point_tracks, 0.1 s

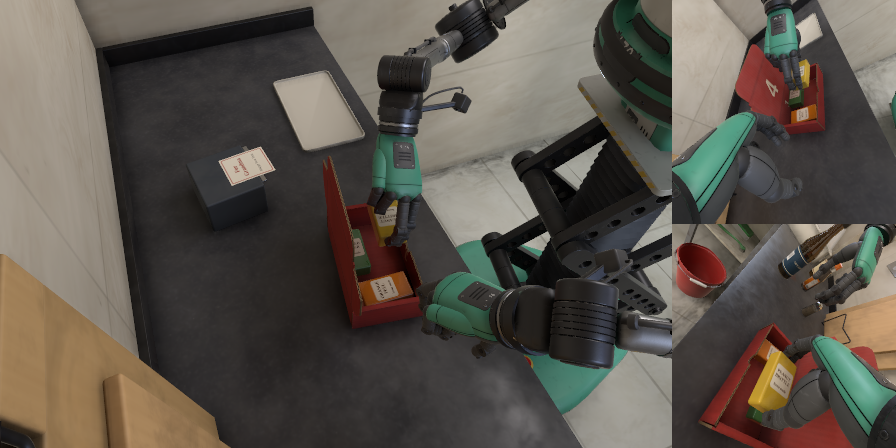R 83 -14 814, -26 63 73, 19 78 -60, 79, tips 15 1 125, 23 95 126, 6 95 125, -10 43 56, -22 42 51. L 154 133 639, 0 61 79, 65 60 -46, 55, tips 15 -12 125, 24 -82 125, 7 -82 125, -10 -40 66, -21 -39 59. Base. Camera 743, 0 -61 -79
0: (414.2, 161.1, 0.726)
1: (378.9, 191.8, 0.843)
2: (394.5, 238.9, 0.784)
3: (0.015, 0.001, 0.125)
4: (0.023, 0.095, 0.126)
5: (0.006, 0.095, 0.125)
6: (-0.010, 0.043, 0.056)
7: (-0.022, 0.042, 0.051)
10: (477.9, 278.5, 0.544)
11: (479.5, 349.2, 0.621)
12: (434.4, 308.0, 0.656)
13: (0.015, -0.012, 0.125)
14: (0.024, -0.082, 0.125)
15: (0.007, -0.082, 0.125)
16: (-0.010, -0.040, 0.066)
17: (-0.021, -0.039, 0.059)
base: (0.000, 0.000, 0.000)

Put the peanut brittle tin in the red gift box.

0: (413.0, 167.7, 0.736)
1: (379.3, 200.3, 0.849)
2: (392.4, 240.2, 0.799)
3: (0.016, 0.019, 0.125)
4: (0.023, 0.086, 0.126)
5: (0.006, 0.085, 0.124)
7: (-0.021, 0.042, 0.051)
10: (478.0, 278.6, 0.544)
11: (479.6, 349.4, 0.621)
12: (434.5, 308.2, 0.656)
13: (0.015, -0.013, 0.125)
17: (-0.022, -0.040, 0.059)
